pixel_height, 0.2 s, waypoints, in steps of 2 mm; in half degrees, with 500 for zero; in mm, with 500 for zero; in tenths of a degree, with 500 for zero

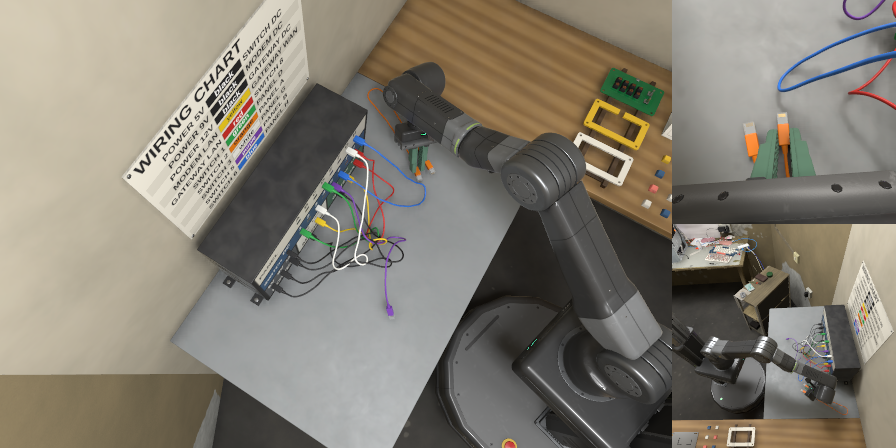R 194 1098 497, 4 86 -51, -95 -12 -29, 12. Base. Camera 1878, -1 95 30, 100 1 0

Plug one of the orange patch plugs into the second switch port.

R418163401500500500489 B500500500
